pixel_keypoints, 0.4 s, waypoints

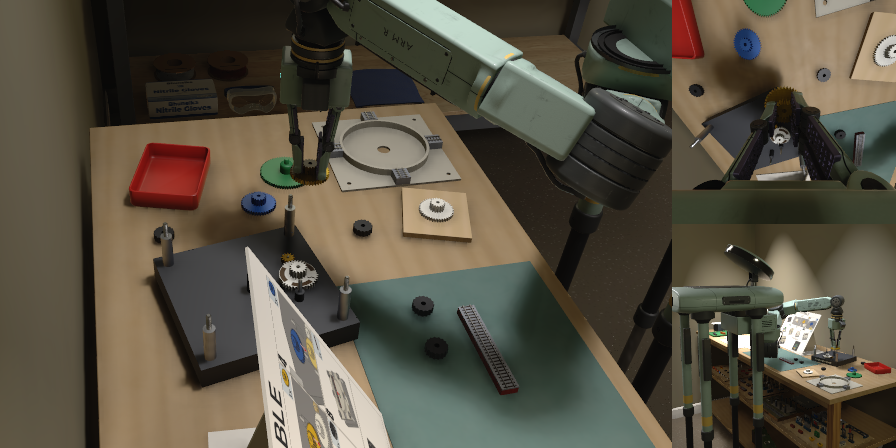R -34 -85 997, -8 78 62, 100 5 6, 17. Base. Camera 703, 7 -77 -63

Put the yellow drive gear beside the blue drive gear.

R479304594468413589481414588 B500500500
